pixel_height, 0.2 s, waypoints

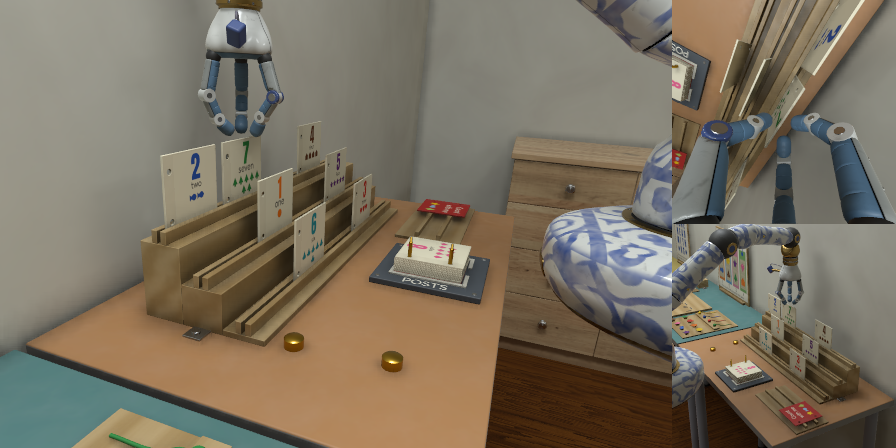R -130 85 681, -1 100 0, -93 -1 37, 24, tips 0 -24 146, 15 9 146, -16 9 146. Base. Camera 301, 1 31 95, 100 -5 0

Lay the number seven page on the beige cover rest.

R238135200500500500497t500503501i498499501m502499501 B500500500
